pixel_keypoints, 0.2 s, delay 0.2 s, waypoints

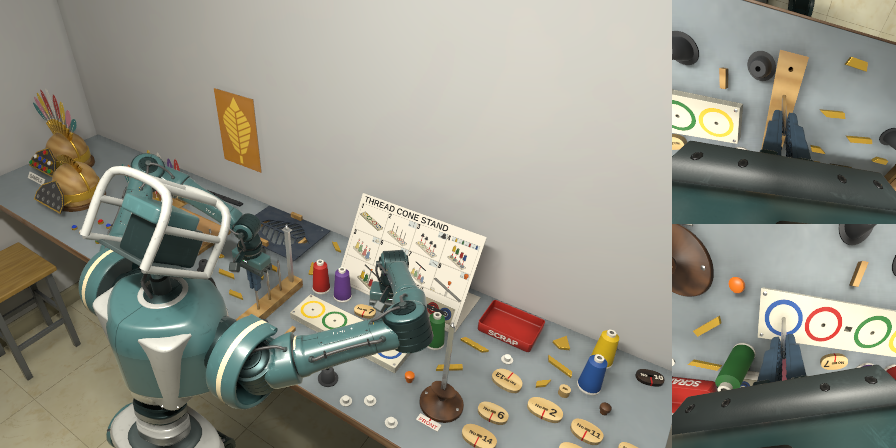R 148 265 1485, 2 81 59, -97 -12 20, 7. L -237 179 1619, 2 81 58, -81 -33 49, 7. Base. Camera 1204, -2 -82 -58

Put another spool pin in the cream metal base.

R555596502560647500546643501 L413533493416580491420583494 B500500500
